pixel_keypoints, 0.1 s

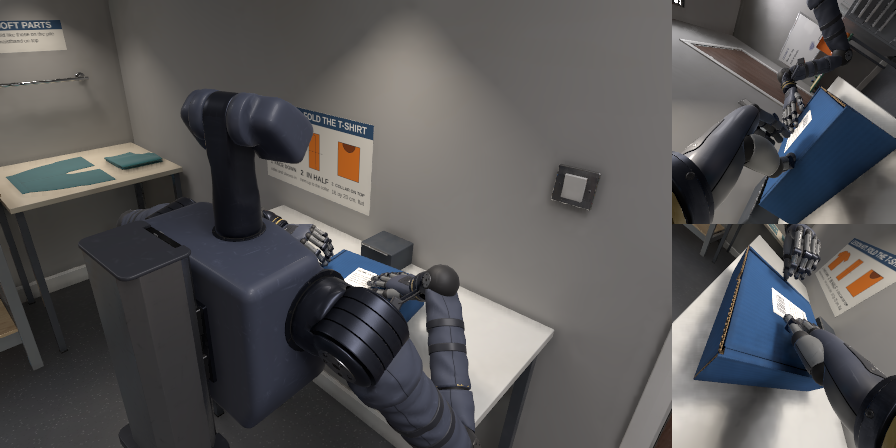R 146 217 1109, -1 77 64, -53 -55 65, 28, tips 55 104 74, 27 142 98, 7 152 103, -18 145 97, -40 122 86. L -41 102 1204, 69 70 17, -51 30 81, 25, tips 15 -27 124, 21 -67 126, 4 -67 125, -12 -68 122, -27 -69 109. Base. Camera 1549, 1 -90 -44

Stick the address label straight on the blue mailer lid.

R564579515564637513556624506t500500500i498496504m495488511r500500500 L454512507478564515491555497t507528501i500500500m500500500r500500500l500500500
